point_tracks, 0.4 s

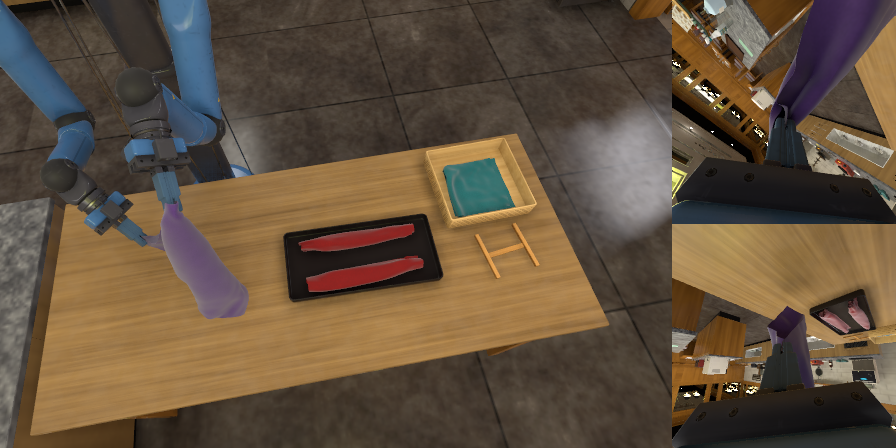R -475 39 946, 65 67 36, 45 -72 52, 2. L -298 -31 700, 27 96 0, 69 -20 70, 2. Base. Camera 1121, -2 -44 -90
0: (99.6, 205.6, 0.903)
1: (138.9, 242.3, 0.941)
2: (145.2, 235.7, 0.952)
10: (153.5, 142.7, 0.701)
11: (177.5, 205.0, 0.708)
12: (165.5, 207.0, 0.693)
base: (0.000, 0.000, 0.000)

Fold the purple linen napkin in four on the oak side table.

0: (87.8, 204.6, 0.883)
1: (128.1, 242.3, 0.926)
2: (134.0, 236.2, 0.938)
10: (166.0, 141.8, 0.711)
11: (181.5, 205.3, 0.713)
12: (171.1, 205.3, 0.694)
